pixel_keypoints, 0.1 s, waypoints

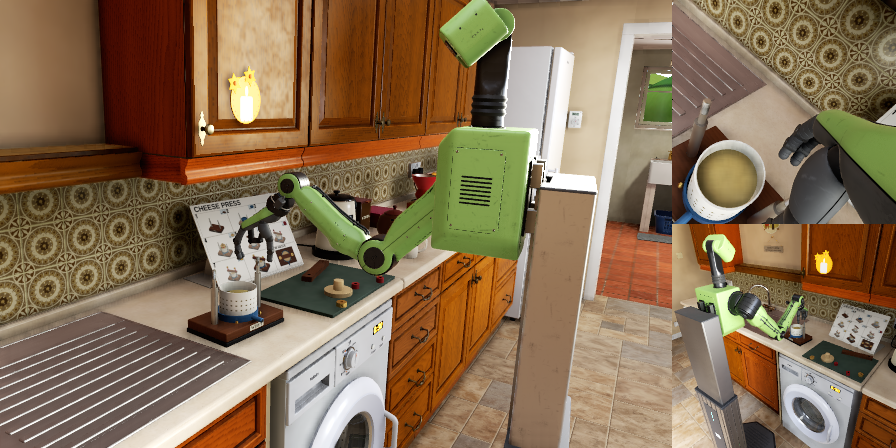R -218 85 1469, -2 98 19, -95 -8 31, 70, tips 15 4 124, 24 88 125, 6 90 125, -10 40 66. Base. Camera 605, 4 -97 -22

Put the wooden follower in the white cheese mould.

R434488529446554526424549529t500508500i500493500m500494500r500500501 B500500500
